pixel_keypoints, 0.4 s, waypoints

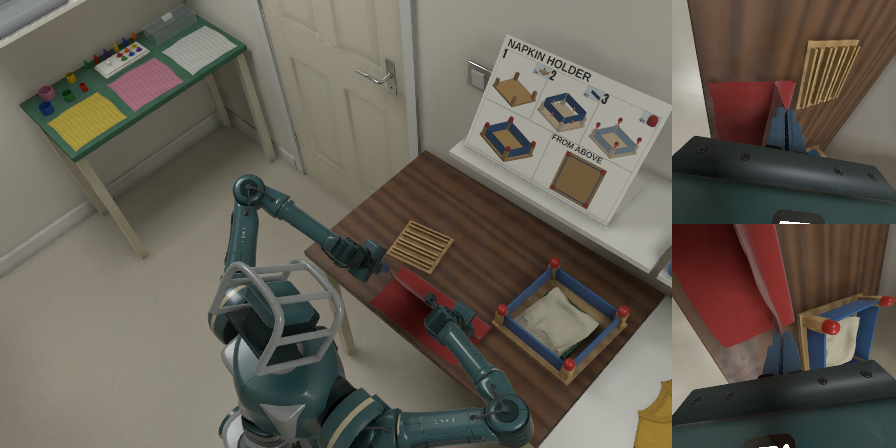R 353 275 1650, 50 20 84, 53 -84 -11, 2. L 142 127 1800, 57 26 77, 53 -84 -10, 2. Base. Camera 2369, -14 -61 -78

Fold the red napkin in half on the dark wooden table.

R608666506623669505626663505 L519569505545572503539585505
